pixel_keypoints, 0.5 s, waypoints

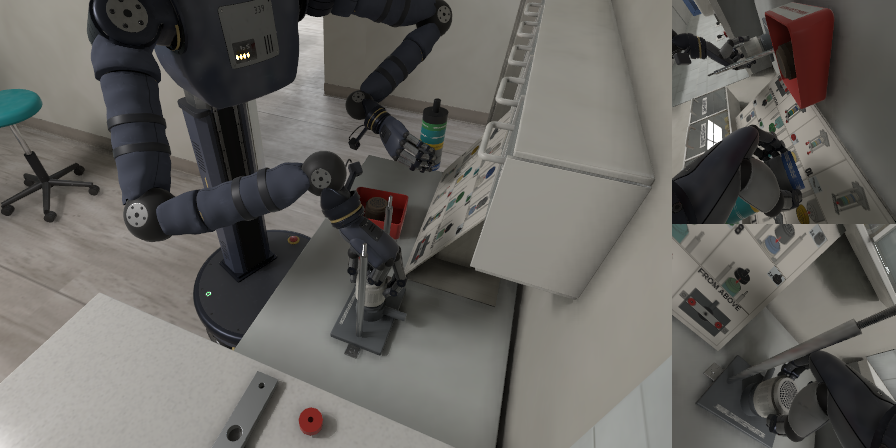R 66 106 724, -8 84 53, 91 27 -30, 48, tips 15 13 124, 24 77 125, 6 77 125, -10 43 56, -22 41 51. L 224 -160 982, 93 33 13, 13 -67 73, 49, tips 16 -14 125, 21 -78 126, 4 -78 125, -12 -77 122, -27 -76 109. Camera 661, 0 -74 -68

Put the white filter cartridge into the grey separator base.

R546509506523584503550597509t502519498i499491499m500491498r500501500l501499501 L545376500589393495590411505t498469493i499515497m501508498r501504499l500501500
